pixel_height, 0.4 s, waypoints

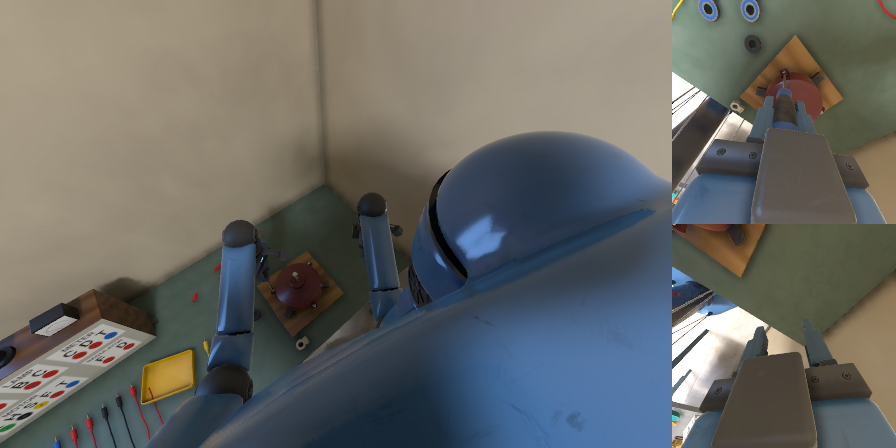R 95 750 417, 0 100 0, 4 0 100, 52. L -229 737 319, 0 100 0, 25 0 97, 30. Base. Camera 951, 0 83 56, 100 0 0

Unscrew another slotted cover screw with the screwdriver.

R363246201 L262271214500393500490 B500500500
